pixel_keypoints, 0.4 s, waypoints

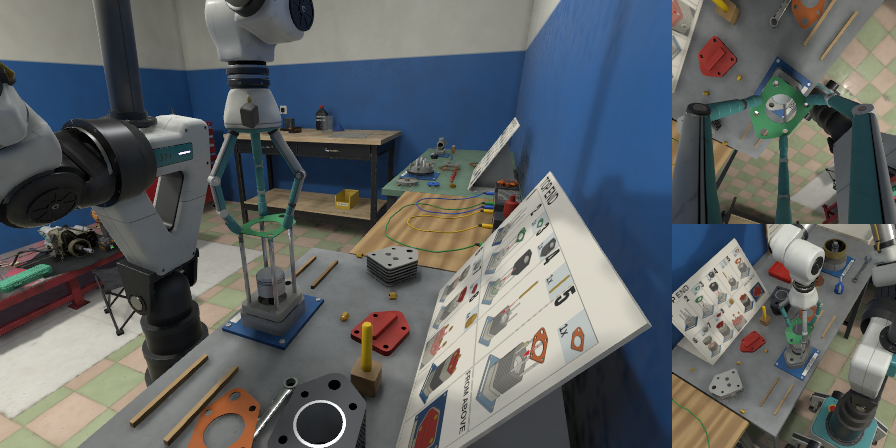R -122 -7 566, 1 93 36, -95 -11 31, 77, tips 0 -44 199, 39 22 200, -40 22 199. Camera 392, -2 -93 -36

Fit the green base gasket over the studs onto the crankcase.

R420402513449513517406504508t500509499i487493498m514493498
